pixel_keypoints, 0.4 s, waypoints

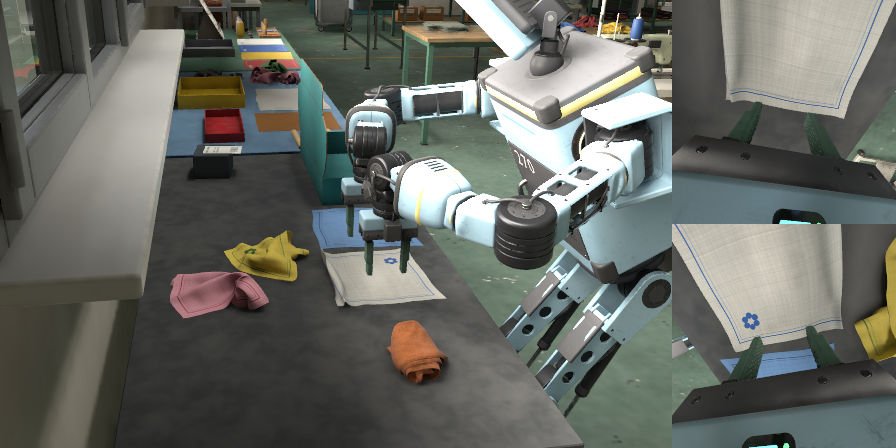R 68 14 1572, -3 92 39, -98 4 -17, 60. L 103 89 1407, -2 92 39, 99 -5 16, 60. Base. Camera 710, 2 -92 -40

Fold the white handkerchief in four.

R526471521540540521507544520 L549521522565596522528602521 B500500500
